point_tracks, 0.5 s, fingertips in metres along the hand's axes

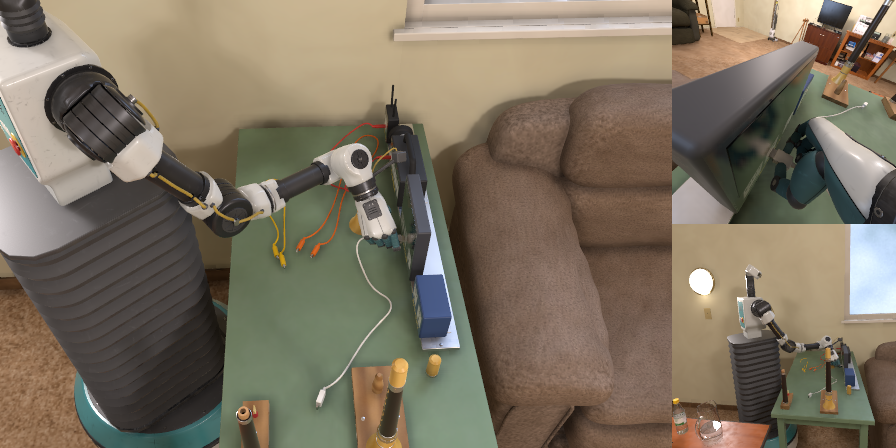R 139 41 1444, 36 56 74, 18 74 -65, 7, tips 20 32 107, 18 62 108, 7 45 63, -10 42 56, -22 42 51. Base. Camera 1922, 1 -65 -76
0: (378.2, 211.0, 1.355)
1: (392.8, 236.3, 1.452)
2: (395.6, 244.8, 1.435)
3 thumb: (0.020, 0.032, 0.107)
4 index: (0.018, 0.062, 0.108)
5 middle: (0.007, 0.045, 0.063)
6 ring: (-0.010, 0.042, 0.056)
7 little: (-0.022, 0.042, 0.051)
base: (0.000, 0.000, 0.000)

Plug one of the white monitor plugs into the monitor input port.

0: (380.5, 210.1, 1.354)
1: (395.3, 236.8, 1.449)
2: (397.3, 243.3, 1.436)
3 thumb: (0.022, 0.061, 0.086)
4 index: (0.025, 0.033, 0.086)
6 ring: (-0.011, 0.043, 0.057)
